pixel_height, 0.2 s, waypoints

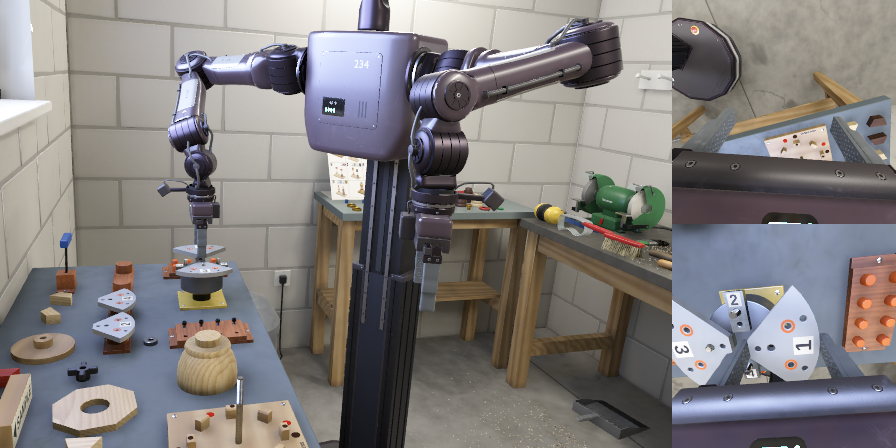R -309 430 1376, 0 100 0, -31 0 95, 78. L 154 299 823, 0 100 -1, -6 -1 -100, 110. Base. Camera 552, 2 25 97, 100 -7 0

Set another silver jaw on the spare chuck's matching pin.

R199250112500502500490 L423287253500500500500 B500500500
